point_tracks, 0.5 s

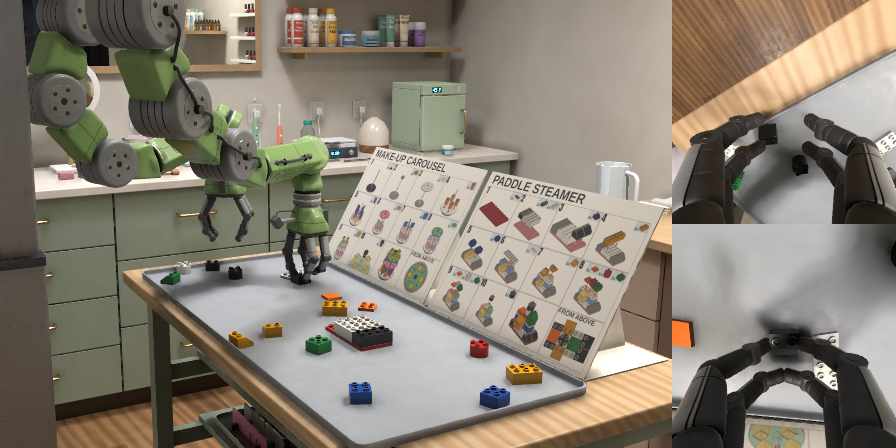R -62 106 1861, 0 98 21, -62 -17 77, 25, tips 18 -20 145, 18 21 146, -18 5 139, -18 -5 139. L -253 23 1981, 0 98 21, 100 1 -3, 43, tips 18 29 147, 18 -30 146, -18 -30 147, -18 30 147. Base. Camera 1348, 0 -98 -21
0: (306.2, 217.8, 1.836)
1: (312.4, 274.1, 1.844)
2: (300.4, 269.7, 1.878)
3: (0.018, -0.020, 0.145)
4: (0.018, 0.021, 0.146)
5: (-0.018, 0.005, 0.139)
6: (-0.018, -0.005, 0.139)
10: (224.3, 181.5, 1.956)
11: (239.2, 232.9, 1.980)
12: (212.0, 232.7, 1.982)
13: (0.018, 0.029, 0.147)
14: (0.018, -0.030, 0.146)
15: (-0.018, -0.030, 0.147)
16: (-0.018, 0.030, 0.147)
base: (0.000, 0.000, 0.000)

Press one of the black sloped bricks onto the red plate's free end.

0: (307.8, 210.0, 1.820)
1: (312.3, 266.0, 1.834)
2: (303.5, 263.2, 1.856)
3: (0.018, 0.014, 0.126)
4: (0.018, -0.027, 0.115)
5: (-0.018, -0.024, 0.120)
6: (-0.018, 0.024, 0.120)
10: (224.3, 181.5, 1.956)
11: (239.2, 232.9, 1.980)
12: (211.9, 232.7, 1.982)
